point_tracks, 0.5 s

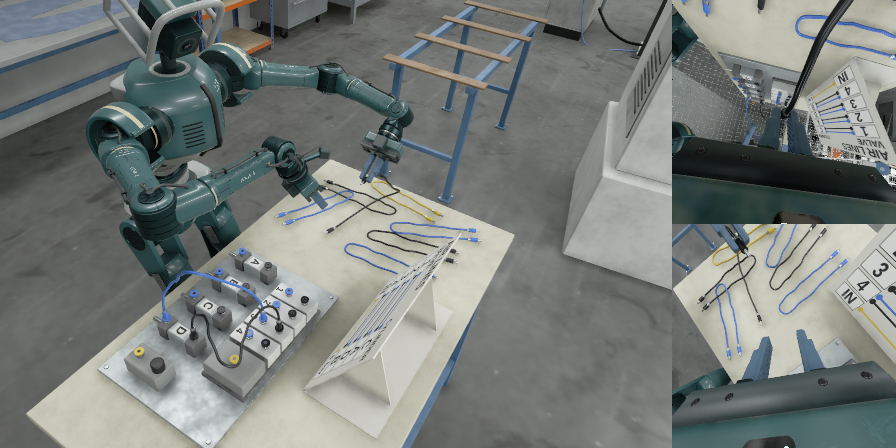R -46 -64 1274, 40 46 79, 52 60 -61, 35. L 86 -132 1393, -48 87 -13, 84 40 -37, 11. Base. Camera 1038, 6 -75 -66
0: (295.6, 172.4, 1.179)
1: (311.8, 192.0, 1.291)
2: (322.6, 204.2, 1.257)
10: (385.5, 139.5, 1.409)
11: (370.5, 178.0, 1.387)
12: (360.8, 173.8, 1.399)
base: (0.000, 0.000, 0.000)

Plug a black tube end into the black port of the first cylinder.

0: (318.7, 197.4, 1.204)
1: (322.1, 207.0, 1.325)
2: (340.4, 214.2, 1.308)
10: (386.5, 116.8, 1.358)
11: (376.6, 157.3, 1.331)
12: (369.5, 155.4, 1.335)
